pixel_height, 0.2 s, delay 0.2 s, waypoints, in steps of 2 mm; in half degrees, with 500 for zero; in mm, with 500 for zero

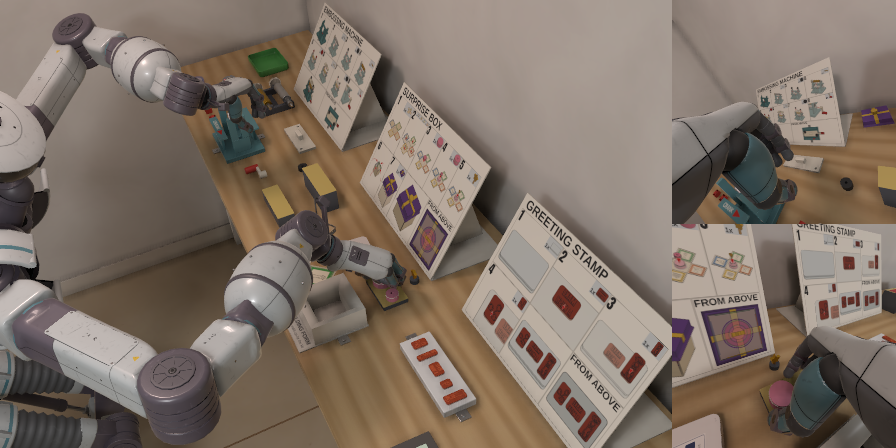R -37 1128 1145, 17 91 38, 91 0 -41, 35, tips 21 20 153, 22 96 154, 8 54 93. L -340 968 1623, 24 94 24, -43 33 -84, 29, tips 20 -28 153, 33 -76 155, 10 -78 156. Camera 2011, -8 64 76, 99 12 0

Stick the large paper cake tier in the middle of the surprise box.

R381276441500500500490t500509500i501492500m500501499 L253117522500500500499t500500500i500500500m500500500
